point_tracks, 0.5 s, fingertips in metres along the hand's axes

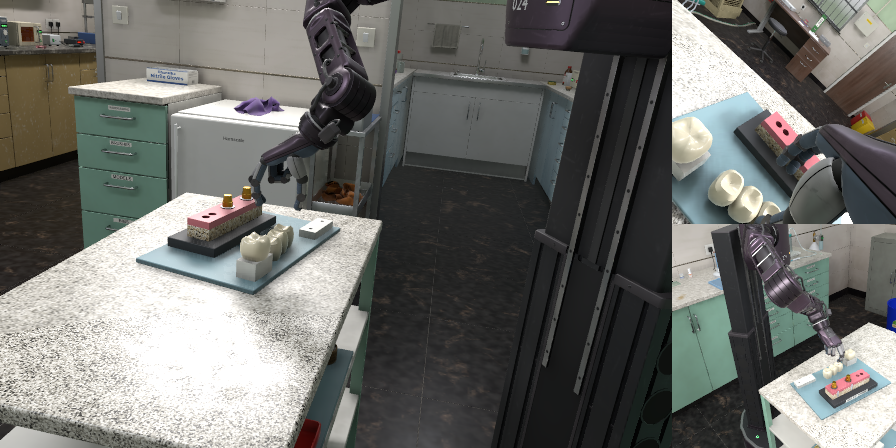R -91 -37 900, -8 94 33, -97 -15 20, 50, tips 13 8 105, 20 70 105, 5 70 105, -8 34 55, -18 33 50. Base. Camera 360, 8 -94 -32
0: (281.7, 125.1, 0.860)
1: (299.0, 203.1, 0.893)
2: (257.7, 196.9, 0.907)
3 thumb: (0.013, 0.008, 0.105)
4 index: (0.020, 0.070, 0.105)
5 middle: (0.005, 0.070, 0.105)
6 ring: (-0.008, 0.034, 0.055)
7 little: (-0.018, 0.033, 0.050)
base: (0.000, 0.000, 0.000)

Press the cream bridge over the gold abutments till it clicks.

0: (281.6, 135.8, 0.866)
1: (298.8, 212.9, 0.898)
2: (257.9, 206.7, 0.912)
3 thumb: (0.012, 0.008, 0.104)
4 index: (0.020, 0.071, 0.105)
5 middle: (0.004, 0.071, 0.105)
